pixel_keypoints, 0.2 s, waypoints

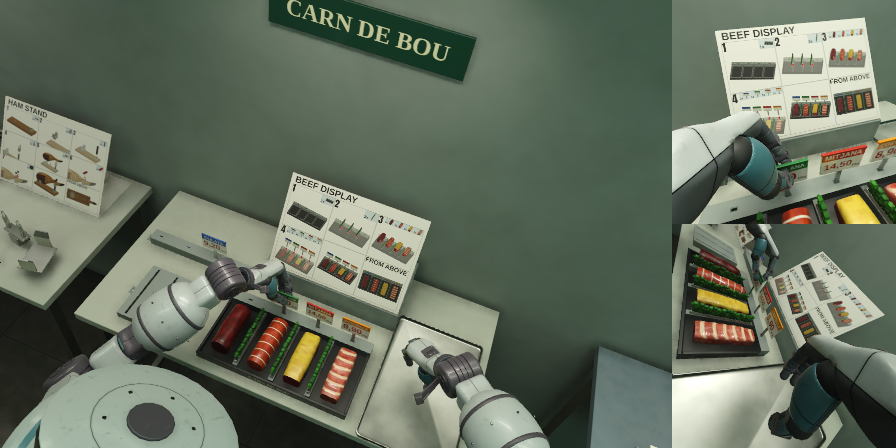R 219 390 1479, 6 61 79, -39 -72 58, 58, tips 21 19 153, 30 98 155, 6 97 155. L -148 207 1622, 33 69 64, -31 72 -62, 2, tips 22 -45 153, 30 -67 155, 6 -68 154. Base. Camera 1492, 11 -66 -75

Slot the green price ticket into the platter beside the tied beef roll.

R585691500588738502576703499t500500500m500500500 L431565498445611497450598500t500501500i500499500m500499500 B500500500
